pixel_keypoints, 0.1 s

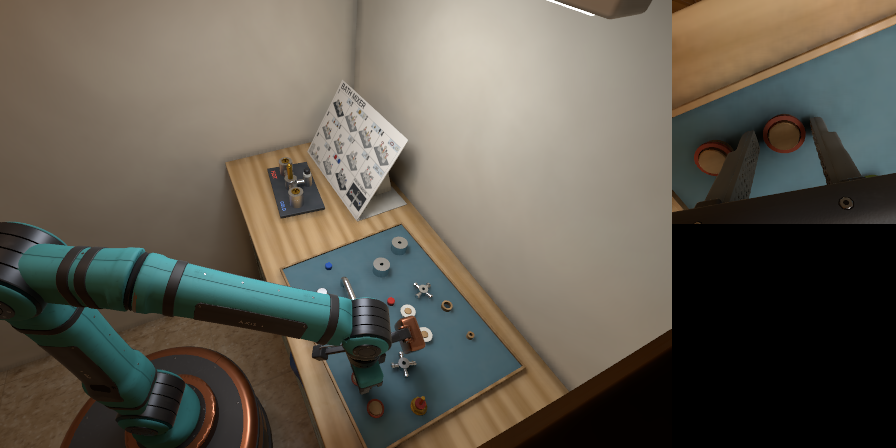R 52 335 783, 0 69 72, -29 -69 66, 47. Camera 825, 0 -69 -73

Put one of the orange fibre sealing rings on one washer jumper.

R526690500526740510520710491
